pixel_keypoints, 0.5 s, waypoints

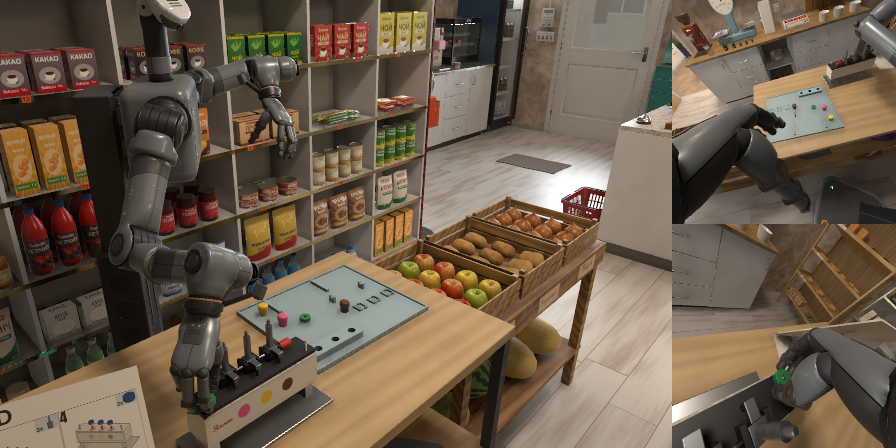R -214 290 892, 2 92 40, -17 40 -90, 19, tips 17 29 123, 25 65 124, 6 64 124, -13 42 57. L -193 -217 1503, -34 92 20, -80 -40 44, 96, tips 17 13 122, 29 -106 123, 6 -107 125, -18 -107 121. Base. Camera 1616, 0 -92 -40

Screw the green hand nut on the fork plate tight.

R363668499381746497360768501t500498500i500501500m500501500r500500500 L444322500 B500500500
